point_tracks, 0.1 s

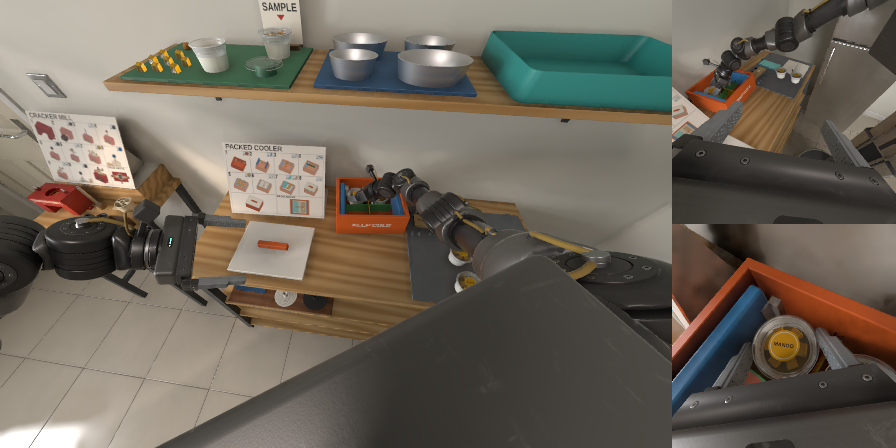R 95 -133 997, -47 3 88, 73 -54 41, 86. L -188 50 434, 87 7 48, 20 85 -49, 110. Base. Camera 778, 0 -61 -79
0: (373.1, 188.6, 0.892)
1: (347.9, 199.0, 0.975)
2: (364.4, 187.5, 1.019)
10: (160.8, 247.6, 0.376)
11: (237.6, 281.7, 0.402)
12: (238.5, 220.6, 0.466)
base: (0.000, 0.000, 0.000)

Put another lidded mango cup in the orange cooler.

0: (373.1, 189.2, 0.893)
1: (346.6, 200.3, 0.974)
2: (365.5, 187.2, 1.024)
10: (160.8, 247.8, 0.376)
11: (237.6, 281.9, 0.402)
12: (238.5, 220.8, 0.466)
